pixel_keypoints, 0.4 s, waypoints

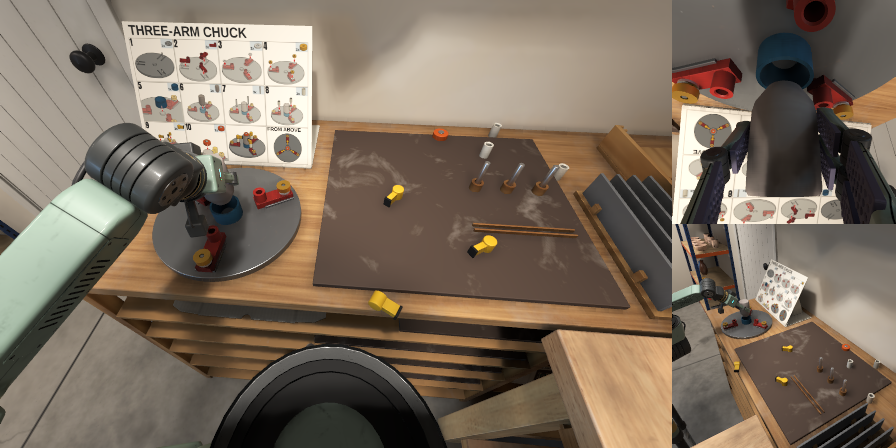R -226 -78 536, -12 -9 99, -99 13 -11, 56. Camera 1337, 0 -63 -78

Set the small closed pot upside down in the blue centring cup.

R356434514398437511361443512
